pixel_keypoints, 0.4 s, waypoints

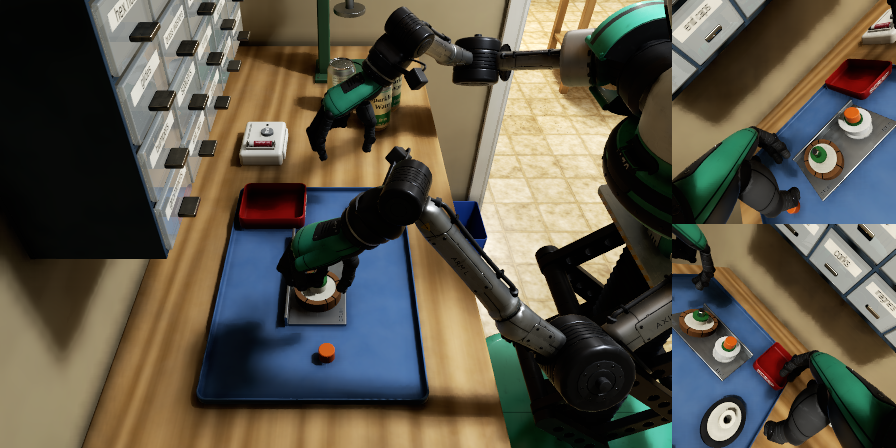R 15 -134 947, -1 73 68, -98 14 -16, 65, tips 15 7 125, 24 87 126, 6 87 125, -10 40 66, -22 39 59. L -20 82 760, 0 73 68, 98 14 -16, 42, tips 15 -19 124, 23 -75 126, 6 -75 125, -10 -40 66, -21 -39 59. Base. Camera 681, -1 -73 -68

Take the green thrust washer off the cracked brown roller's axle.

R509294500531382500483390499t500500500i500500500m500500500r500500500l500500500 L477458561501554555458544555t500500500i500500500m500500500r500500500l501500500 B500500500
